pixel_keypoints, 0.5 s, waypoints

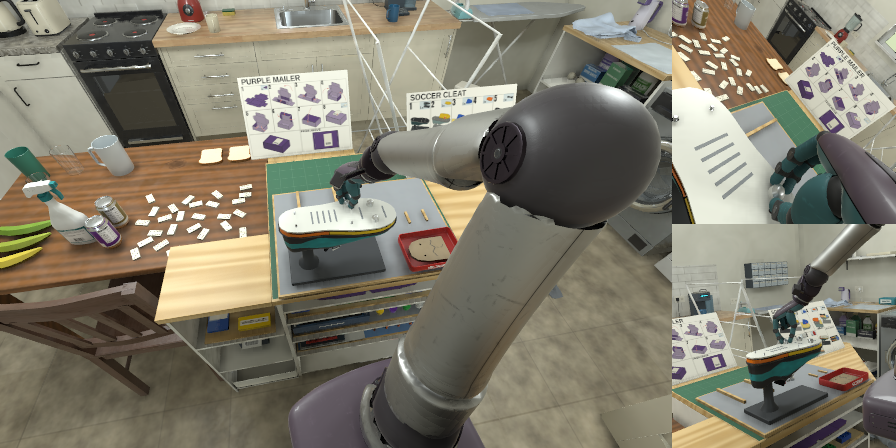R 29 -57 765, 0 66 75, -54 -63 56, 10, tips 14 33 124, 24 58 126, 6 57 125, -10 41 57, -22 42 51. Base. Camera 770, 0 -65 -76

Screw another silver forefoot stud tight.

R512408498510469501510460497t504511497i498494498m500497499r499501499l500500500 B500500500
